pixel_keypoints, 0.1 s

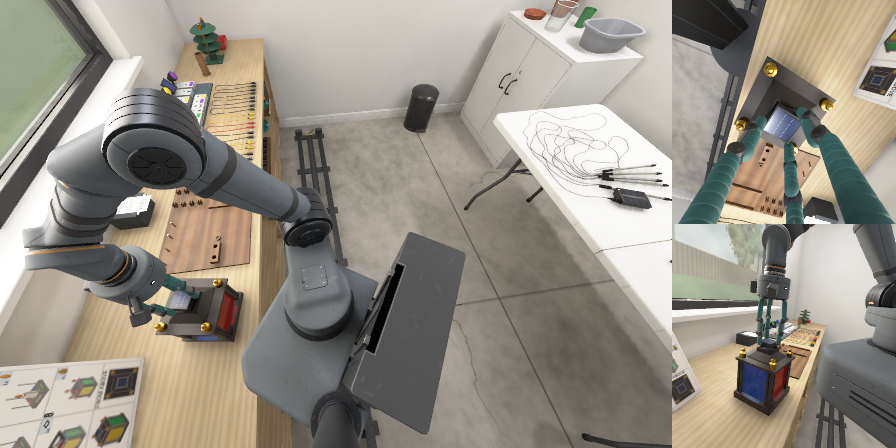R -393 185 611, 0 51 86, -29 82 -49, 56. Base. Camera 836, 0 -53 -85

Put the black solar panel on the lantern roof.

R311586504351590500336629506 B500500500
